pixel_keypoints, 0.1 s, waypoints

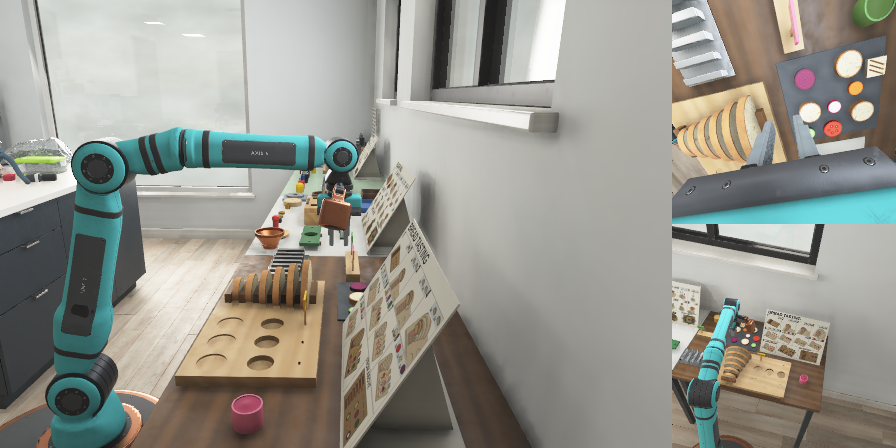R 7 44 1176, -1 96 27, 100 1 -1, 26. Base. Camera 520, 1 -96 -27

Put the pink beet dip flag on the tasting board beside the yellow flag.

R513448568505511567521512567 B500501500
